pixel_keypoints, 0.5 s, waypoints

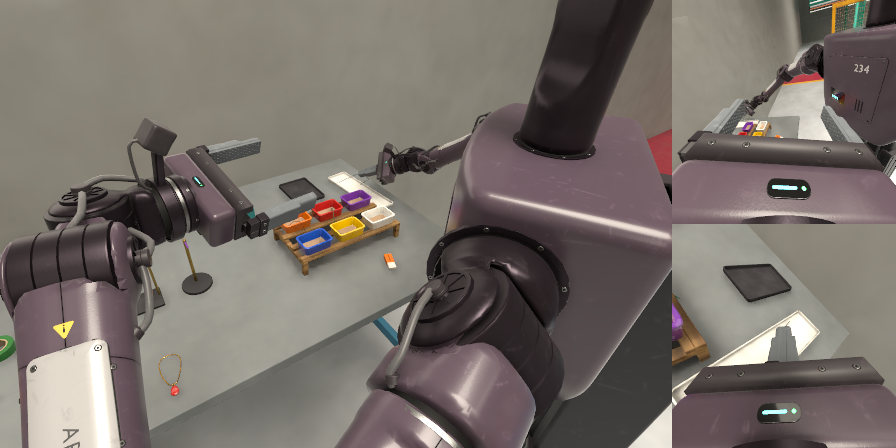R 95 -182 1356, -83 15 54, 12 -89 44, 0. L -75 -64 479, 72 -34 60, 64 64 -41, 110. Base. Camera 730, 0 -81 -58

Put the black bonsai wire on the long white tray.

R555431498525447498525439498 L351466500472470500413381500 B500500500
